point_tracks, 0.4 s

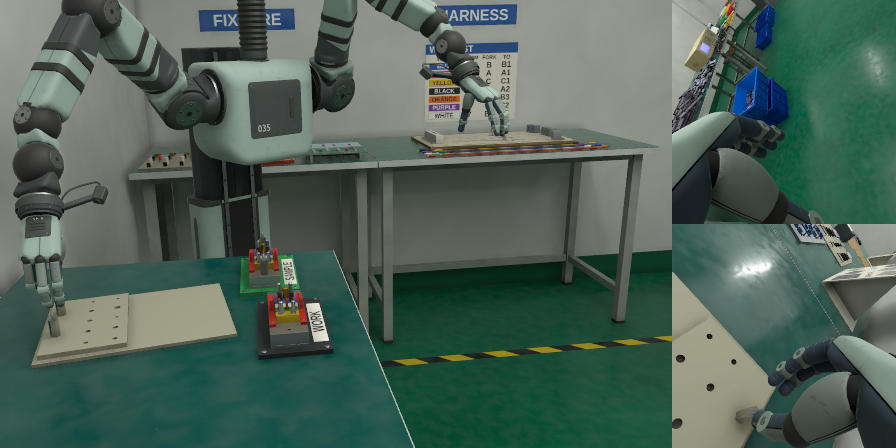R -410 104 905, 2 96 29, 28 27 -92, 24, tips 13 21 105, 20 57 105, 5 58 105, -8 34 55. L 314 -207 1351, 3 96 28, -66 -19 73, 81, tips 13 10 103, 18 -89 104, 3 -89 105, -11 -90 102. Base. Camera 416, -3 -96 -27
0: (42.5, 215.2, 0.870)
1: (57.2, 288.2, 0.925)
2: (53.2, 299.6, 0.885)
3: (0.013, 0.021, 0.105)
4: (0.020, 0.057, 0.105)
5: (0.005, 0.058, 0.105)
6: (-0.008, 0.034, 0.055)
10: (480.7, 72.2, 1.318)
11: (460.0, 126.7, 1.388)
12: (498.0, 130.4, 1.314)
13: (0.013, 0.010, 0.103)
14: (0.018, -0.089, 0.104)
15: (0.003, -0.089, 0.105)
16: (-0.011, -0.090, 0.102)
base: (0.000, 0.000, 0.000)

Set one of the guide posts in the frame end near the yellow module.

0: (34.8, 222.6, 0.872)
1: (49.9, 295.0, 0.927)
2: (45.4, 306.9, 0.886)
4: (0.020, 0.058, 0.105)
5: (0.005, 0.058, 0.106)
10: (480.8, 72.2, 1.318)
11: (460.2, 126.8, 1.388)
12: (498.2, 130.4, 1.315)
